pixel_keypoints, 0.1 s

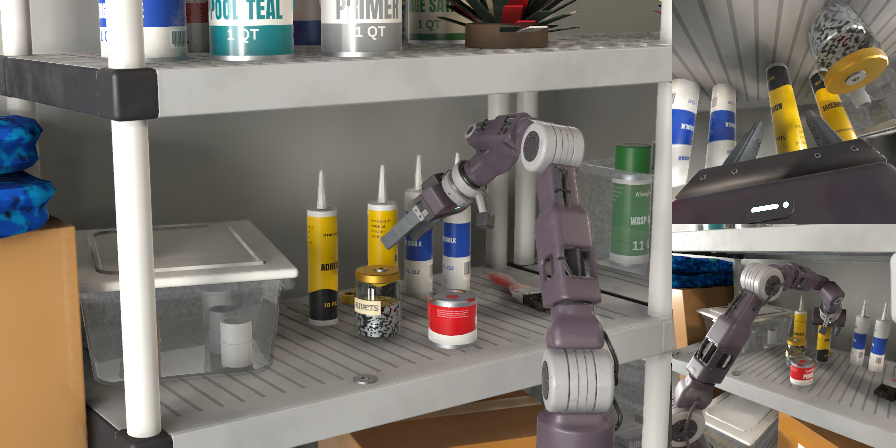R 119 22 1999, -60 55 59, -61 16 -77, 71. Camera 563, -1 -98 -20

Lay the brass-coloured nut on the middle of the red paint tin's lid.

R606462502576512502547525502
